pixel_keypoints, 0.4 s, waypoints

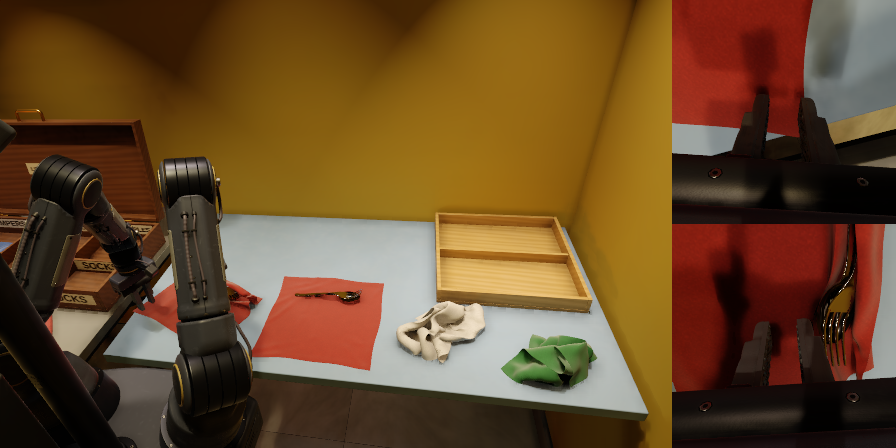R -335 199 1190, 12 78 61, 62 -54 57, 20. L -530 218 1203, 7 83 56, -55 50 -67, 23. Base. Camera 1634, -7 -83 -56

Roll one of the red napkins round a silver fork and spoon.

R366565507 L296566500 B500500500
